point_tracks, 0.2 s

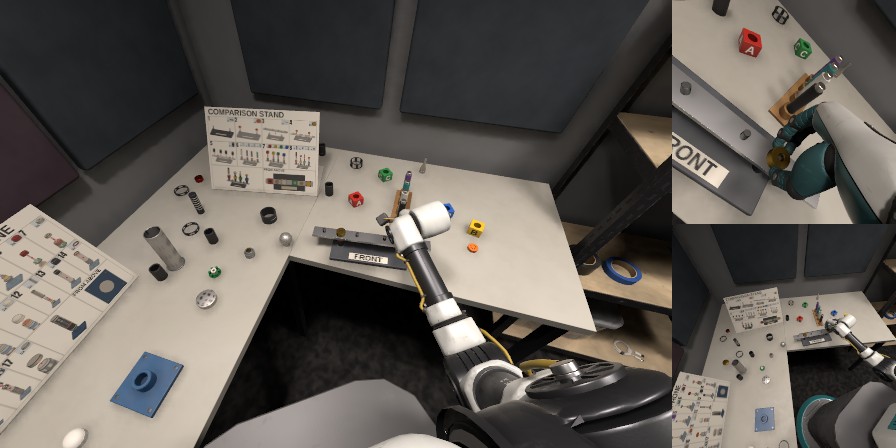R 199 43 835, -1 67 74, 6 -74 67, 20, tips 14 29 124, 24 64 125, 6 64 125, -10 41 56, -22 41 51. Base. Head -18 48. Camera 736, 0 -67 -75
0: (409.9, 208.9, 0.745)
1: (402.3, 242.6, 0.821)
2: (401.0, 232.2, 0.848)
3: (0.014, 0.029, 0.124)
4: (0.024, 0.064, 0.125)
5: (0.006, 0.064, 0.125)
6: (-0.010, 0.041, 0.056)
7: (-0.022, 0.041, 0.051)
base: (0.000, 0.000, 0.000)
head: (-0.315, 0.839)

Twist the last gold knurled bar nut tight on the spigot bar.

0: (409.5, 208.6, 0.744)
1: (399.7, 239.8, 0.827)
2: (403.4, 234.3, 0.841)
3: (0.017, 0.045, 0.119)
4: (0.022, 0.054, 0.122)
5: (0.006, 0.056, 0.122)
6: (-0.011, 0.043, 0.056)
